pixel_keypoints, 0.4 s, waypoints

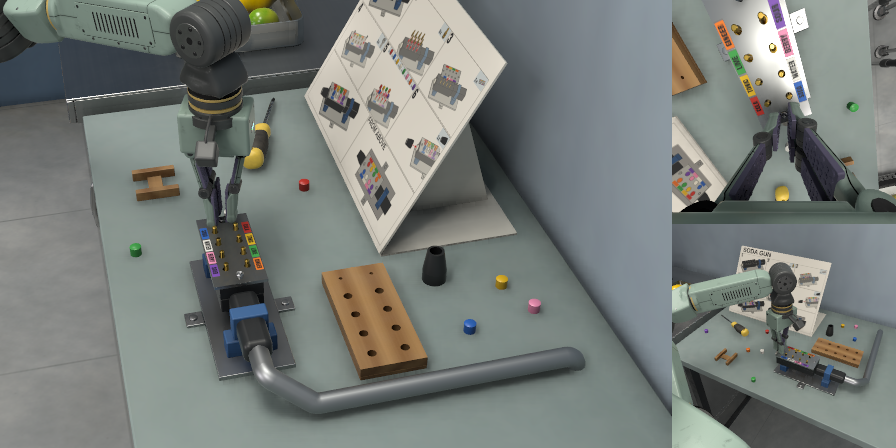R -142 -21 1399, -1 80 60, -100 -5 6, 8. Camera 905, 0 -80 -60

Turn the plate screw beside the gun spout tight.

R383353499395480496383471502
